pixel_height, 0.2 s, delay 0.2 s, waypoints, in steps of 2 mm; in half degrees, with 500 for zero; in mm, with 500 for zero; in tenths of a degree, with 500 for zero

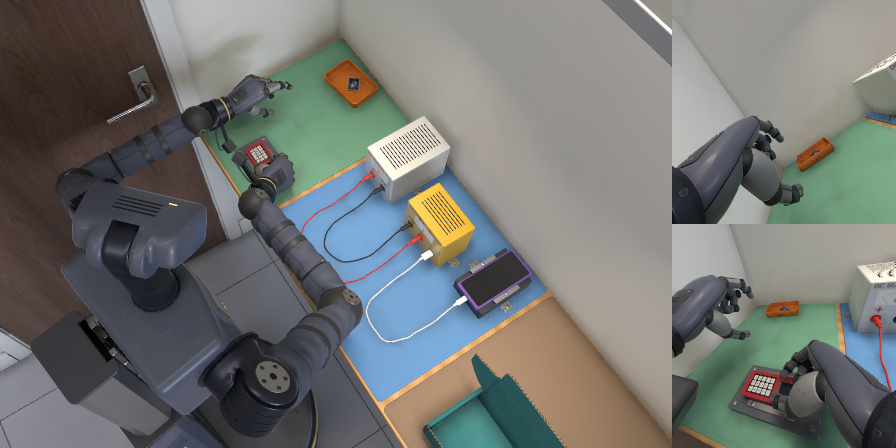R -176 1472 858, -38 70 60, 84 0 54, 14, tips 15 26 124, 15 65 126, 6 43 74, -10 40 66, -22 39 60. L -144 1405 1000, 62 68 39, -57 73 -37, 47, tips 15 -4 123, 15 -89 124, 6 -43 74, -10 -40 66, -21 -39 59. Base. Camera 2372, 0 91 42, 100 0 0

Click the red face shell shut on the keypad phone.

R265160445501500503486t500507499i500494498m500500498r500500499l501500499 L279098483500500500499t500500500i500500500m500500500l500500500 B500500501
